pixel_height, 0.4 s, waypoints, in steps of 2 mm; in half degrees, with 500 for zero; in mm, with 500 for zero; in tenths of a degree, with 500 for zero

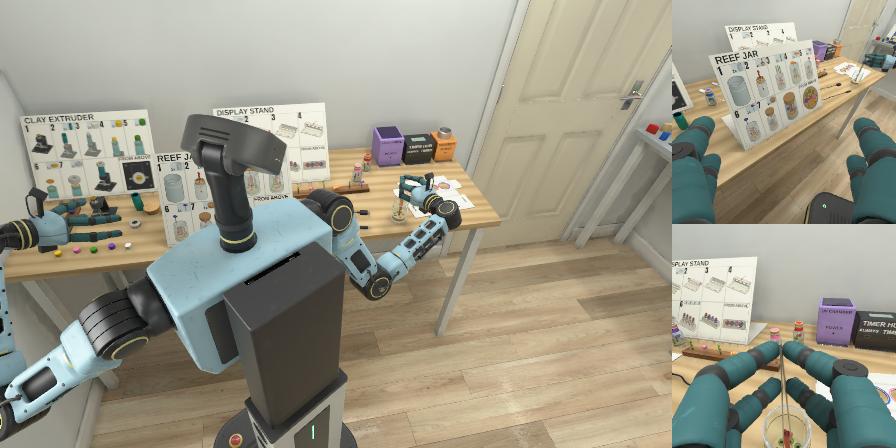R 256 771 1053, -45 14 89, 89 2 45, 1, tips 19 -11 131, 19 6 131, -19 8 131, -19 -9 131. L -535 611 670, 50 38 78, 86 -10 -50, 112, tips 19 66 131, 19 -66 131, -19 -66 131, -19 66 131. Base. Camera 1771, 2 68 74, 100 -3 0

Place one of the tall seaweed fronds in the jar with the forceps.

R406172521500500500499t500501500i500498500m500498499r500502499 L097217580 B500500500
